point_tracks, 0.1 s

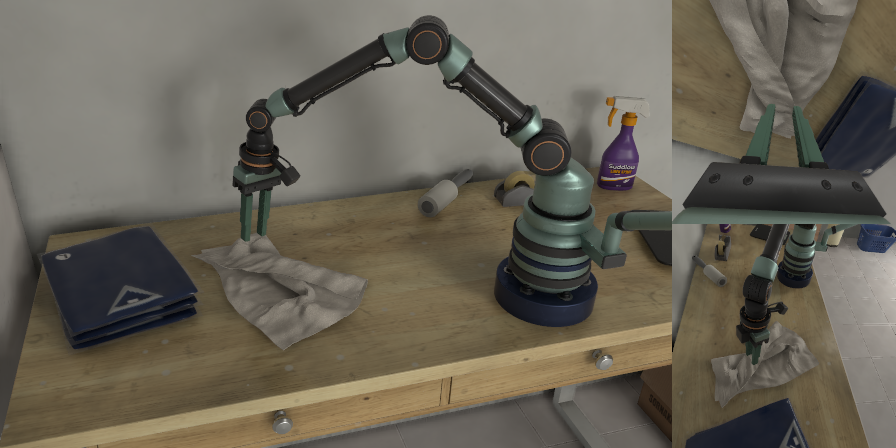R -155 14 1233, -12 85 51, -74 26 -62, 25. Camera 718, -1 -87 -50
0: (256.7, 173.6, 1.172)
1: (262.5, 227.2, 1.247)
2: (242.7, 233.7, 1.219)

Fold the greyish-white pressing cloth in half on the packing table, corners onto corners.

0: (279.5, 178.0, 1.151)
1: (286.3, 232.1, 1.227)
2: (267.6, 240.1, 1.198)
